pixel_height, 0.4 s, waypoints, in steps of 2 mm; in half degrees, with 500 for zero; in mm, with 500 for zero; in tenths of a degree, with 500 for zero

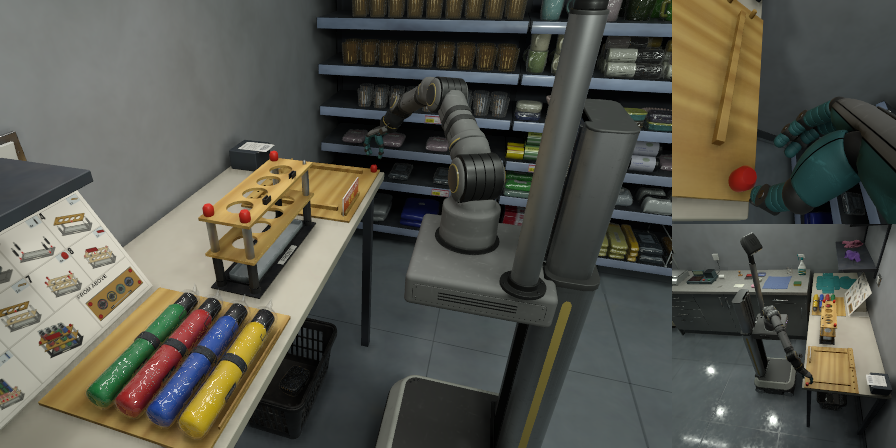R 125 598 1504, 0 100 0, -66 0 75, 40, tips 12 13 105, 18 66 106, 3 66 105. Base. Camera 1524, -1 51 86, 100 2 0

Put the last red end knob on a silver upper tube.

R373166439501499499501t500500500i500500500m500500500 B500500500
